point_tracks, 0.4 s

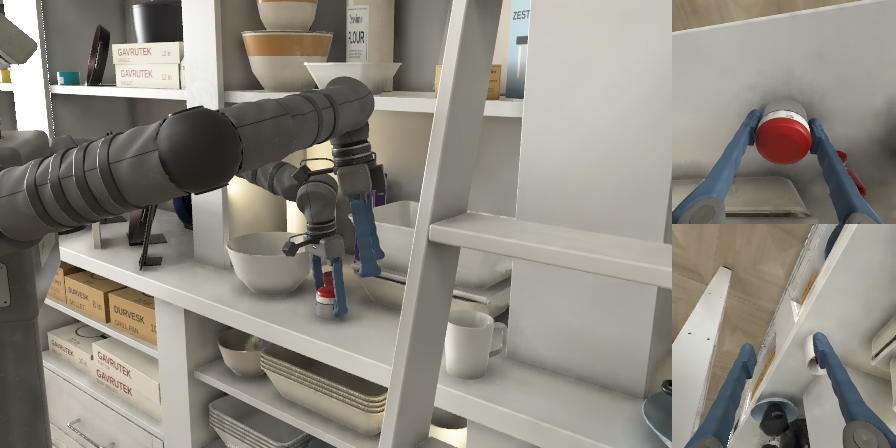R 59 58 1065, 19 96 20, 13 -23 97, 78. L -11 177 1434, 11 96 27, -54 -17 83, 61. Camera 534, 0 -97 -23
0: (357.6, 187.4, 1.041)
1: (368.1, 266.6, 1.018)
2: (372.8, 250.1, 1.112)
10: (323.6, 251.5, 1.402)
11: (320.6, 297.6, 1.467)
12: (339.8, 307.3, 1.401)

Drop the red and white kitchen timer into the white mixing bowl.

0: (357.5, 187.3, 1.041)
1: (368.0, 266.6, 1.017)
2: (372.8, 250.1, 1.112)
10: (315.5, 214.5, 1.397)
11: (314.9, 262.5, 1.459)
12: (331.4, 269.4, 1.404)
